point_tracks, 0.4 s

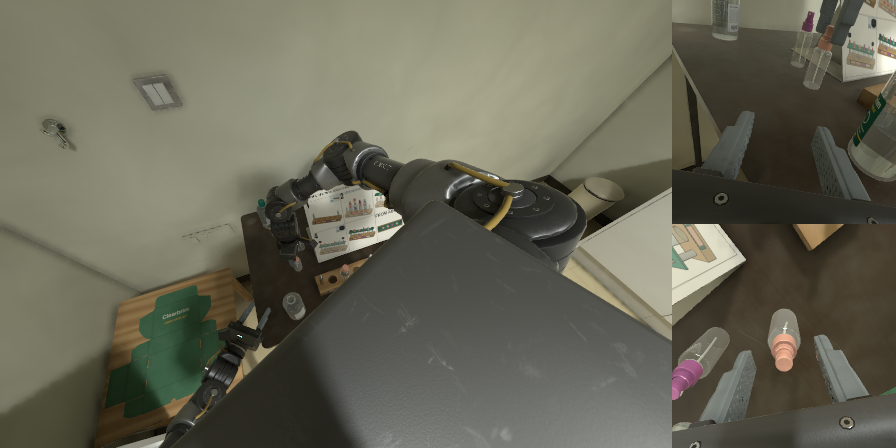R -156 124 850, 0 58 81, -6 81 -58, 53. L -269 299 789, 29 -63 72, 95 25 -17, 53. Base. Head -44 54. Camera 864, 0 -58 -81
0: (288.5, 239.1, 0.753)
1: (295.5, 247.3, 0.871)
2: (292.4, 264.6, 0.829)
10: (237.9, 342.6, 0.702)
11: (267.9, 311.3, 0.782)
12: (249.4, 304.8, 0.795)
base: (0.000, 0.000, 0.000)
head: (-0.771, 0.950)

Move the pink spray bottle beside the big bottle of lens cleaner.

0: (289.3, 241.4, 0.764)
1: (296.0, 249.0, 0.883)
2: (292.9, 266.2, 0.841)
head: (-0.768, 0.949)
